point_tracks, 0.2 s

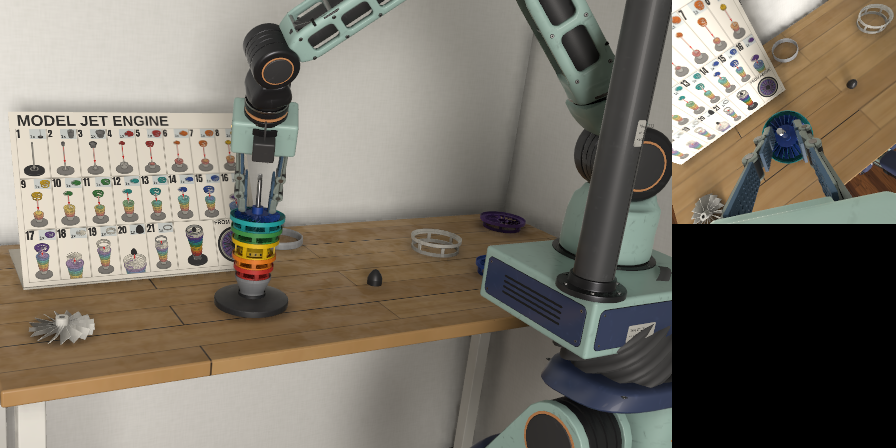R -125 -41 1292, -13 66 74, 99 7 12, 34. Base. Camera 1300, 10 -95 -30
0: (262.4, 142.4, 1.204)
1: (240.4, 196.3, 1.288)
2: (274.1, 198.7, 1.295)
base: (0.000, 0.000, 0.000)

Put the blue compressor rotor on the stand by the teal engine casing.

0: (263.9, 129.5, 1.186)
1: (241.5, 185.1, 1.271)
2: (275.7, 187.5, 1.277)
